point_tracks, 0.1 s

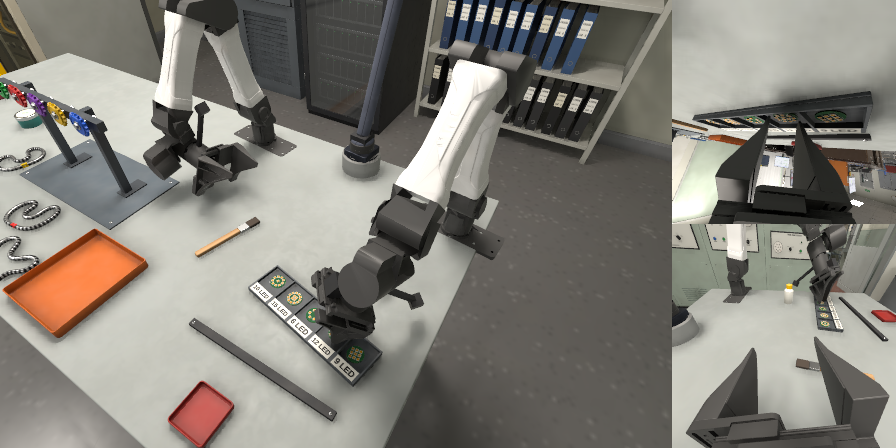R -207 -123 815, 80 55 -25, -52 40 -75, 75. L 1 180 635, -63 60 49, 13 71 -69, 35. Camera 594, 0 -71 -71
0: (201.9, 139.7, 0.846)
1: (255.2, 160.7, 0.851)
2: (224.5, 173.3, 0.779)
10: (384.7, 293.1, 0.576)
11: (337.7, 343.4, 0.616)
12: (333.6, 314.4, 0.654)

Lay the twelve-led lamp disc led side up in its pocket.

0: (201.9, 139.8, 0.846)
1: (255.3, 160.7, 0.851)
2: (224.6, 173.3, 0.780)
10: (384.6, 293.3, 0.577)
11: (338.1, 346.2, 0.614)
12: (333.3, 312.5, 0.658)
